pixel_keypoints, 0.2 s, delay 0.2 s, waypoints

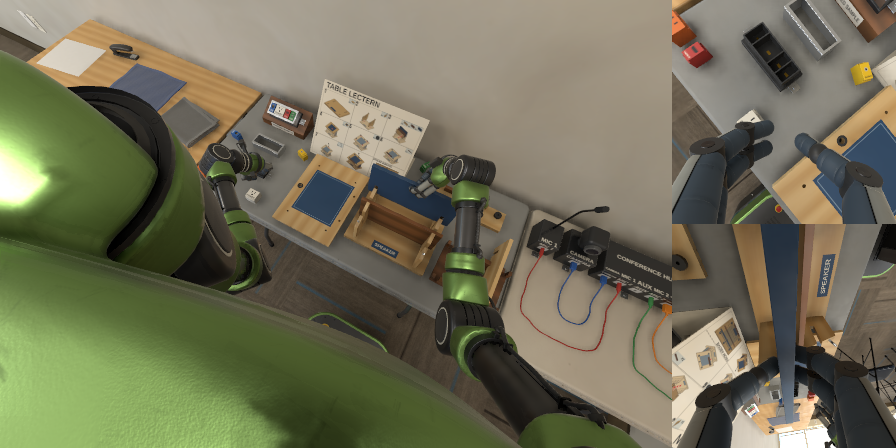R 250 -115 884, -42 25 87, -45 77 -44, 5, tips 0 -11 144, 12 12 146, -12 12 146. L -277 -182 1025, -6 6 100, 95 -29 7, 21, tips 0 20 145, 12 -18 147, -12 -18 147. Base. Camera 1765, 0 -41 -91

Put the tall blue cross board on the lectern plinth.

R607423519579444515577450519t500527484i500474486m500477488 L414409499429420500415426499t500500500i500500500m500500500 B500500500
